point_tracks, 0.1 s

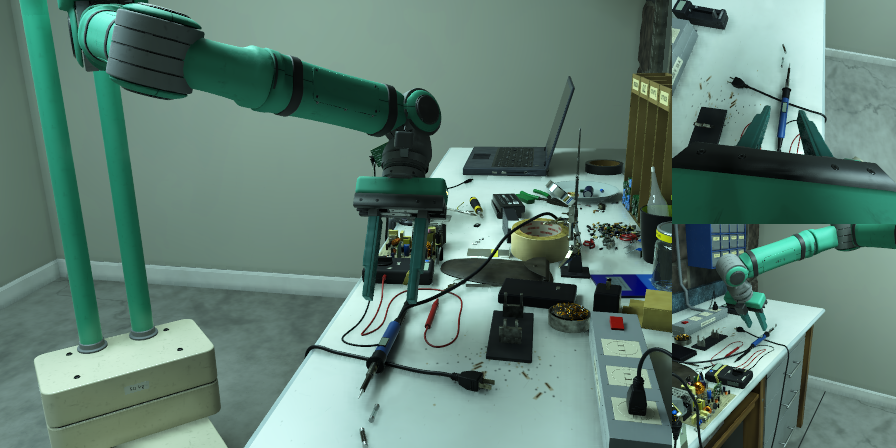R 74 95 925, -14 94 -32, -96 -4 29, 50. Camera 446, -5 -96 -29
0: (398.1, 210.9, 0.963)
1: (413.8, 293.5, 0.915)
2: (364.2, 289.8, 0.936)

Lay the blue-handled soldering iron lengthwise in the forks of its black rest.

0: (397.6, 213.0, 0.963)
1: (413.3, 295.7, 0.914)
2: (363.7, 292.0, 0.935)
